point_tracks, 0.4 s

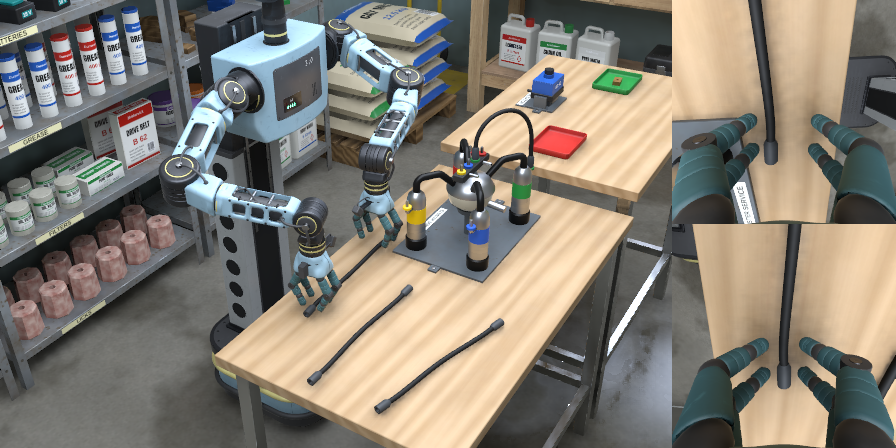R -46 171 1885, 4 84 54, 87 24 -43, 31, tips 18 -23 131, 19 24 131, -19 23 131, -19 -24 131. L 105 28 2093, 5 84 54, -78 -31 54, 55, tips 18 36 131, 19 -36 131, -19 -36 131, -19 36 131. Base. Camera 1179, -5 -84 -54
0: (312.0, 254.5, 1.820)
1: (305.3, 294.6, 1.896)
2: (324.4, 300.7, 1.874)
3: (0.018, -0.023, 0.131)
4: (0.019, 0.024, 0.131)
5: (-0.019, 0.023, 0.131)
6: (-0.019, -0.024, 0.131)
10: (375.5, 193.4, 2.028)
11: (364.6, 229.4, 2.114)
12: (388.6, 238.7, 2.073)
13: (0.018, 0.036, 0.131)
14: (0.019, -0.036, 0.131)
15: (-0.019, -0.036, 0.131)
16: (-0.019, 0.036, 0.131)
base: (0.000, 0.000, 0.000)

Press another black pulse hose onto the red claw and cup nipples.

0: (312.1, 258.3, 1.825)
1: (305.5, 298.1, 1.901)
2: (324.5, 304.2, 1.879)
3: (0.018, -0.024, 0.131)
4: (0.019, 0.023, 0.131)
5: (-0.019, 0.023, 0.132)
10: (375.6, 197.0, 2.035)
11: (364.6, 232.8, 2.120)
12: (388.8, 242.1, 2.079)
